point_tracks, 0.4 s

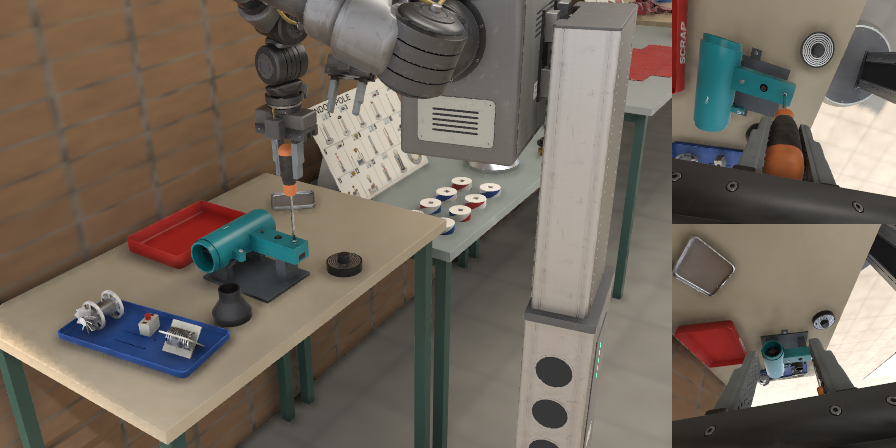R 17 -266 1750, -19 98 -5, 90 15 -42, 54. L -89 -103 1451, 4 89 45, 85 21 -49, 29. Base. Camera 791, -4 -90 -44
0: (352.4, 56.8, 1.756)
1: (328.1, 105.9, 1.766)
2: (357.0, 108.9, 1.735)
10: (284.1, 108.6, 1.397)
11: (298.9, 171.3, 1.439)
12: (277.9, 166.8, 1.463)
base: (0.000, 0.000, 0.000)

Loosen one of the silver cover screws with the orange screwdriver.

0: (352.3, 56.8, 1.756)
1: (328.0, 105.9, 1.765)
2: (356.9, 108.9, 1.735)
10: (284.7, 109.4, 1.399)
11: (293.3, 169.1, 1.455)
12: (283.5, 171.0, 1.448)
